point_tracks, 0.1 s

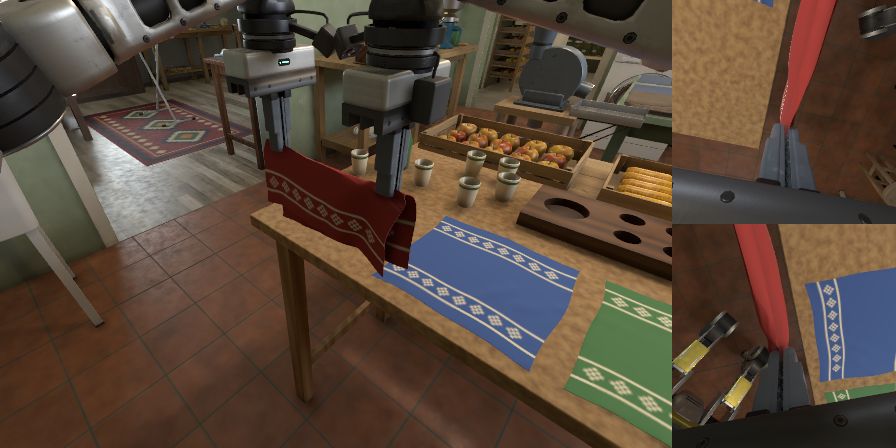R 59 -46 364, 0 82 57, 67 -42 61, 2. L -81 -120 471, 0 82 57, -67 42 -61, 2. Base. Head 12 35. Camera 1163, 0 -82 -57
0: (400.0, 64.1, 0.296)
1: (382.0, 185.1, 0.357)
2: (393.3, 178.4, 0.371)
10: (269.5, 47.0, 0.402)
11: (273.1, 142.6, 0.464)
12: (284.8, 138.6, 0.477)
base: (0.000, 0.000, 0.000)
head: (0.210, 0.610)

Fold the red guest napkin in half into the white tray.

0: (400.2, 64.1, 0.296)
1: (382.0, 185.1, 0.357)
2: (393.7, 178.1, 0.371)
10: (269.7, 47.1, 0.403)
11: (272.8, 142.7, 0.464)
12: (285.2, 138.5, 0.478)
base: (-0.048, 0.000, -0.002)
head: (0.209, 0.610)
